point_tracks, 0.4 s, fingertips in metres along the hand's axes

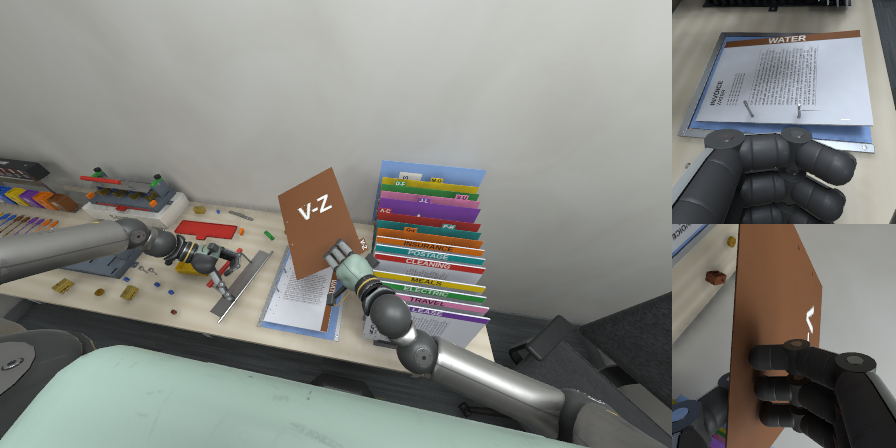R -3 63 606, -46 -48 75, -56 -50 -66, 0, tips 0 -23 144, 23 -12 127, 0 -12 127, -23 -12 127. L -295 145 716, 77 40 49, -10 84 -53, 54, tips 0 94 133, 23 22 98, 0 22 98, -23 22 98. Base. Head 10 50. Camera 797, 0 -64 -77
0: (357.8, 275.5, 0.516)
1: (336.1, 248.0, 0.612)
2: (331.9, 244.8, 0.599)
3 thumb: (0.000, -0.023, 0.144)
4 index: (0.023, -0.012, 0.127)
5 middle: (0.000, -0.012, 0.127)
6 ring: (-0.023, -0.012, 0.127)
10: (202.9, 256.1, 0.657)
11: (239.0, 279.8, 0.697)
12: (246.4, 257.7, 0.736)
13 thumb: (0.000, 0.094, 0.133)
14 index: (0.023, 0.022, 0.098)
15 middle: (0.000, 0.022, 0.098)
16 ring: (-0.023, 0.022, 0.098)
base: (0.000, 0.000, 0.000)
head: (0.176, 0.872)

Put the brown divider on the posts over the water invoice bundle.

0: (336.7, 305.8, 0.529)
1: (323.4, 274.0, 0.632)
2: (320.3, 269.9, 0.620)
3 thumb: (0.000, 0.006, 0.130)
4 index: (0.023, -0.020, 0.124)
5 middle: (0.000, -0.020, 0.121)
6 ring: (-0.023, -0.020, 0.119)
10: (203.0, 256.1, 0.657)
11: (239.1, 279.9, 0.697)
12: (246.5, 257.7, 0.736)
13 thumb: (0.000, 0.094, 0.134)
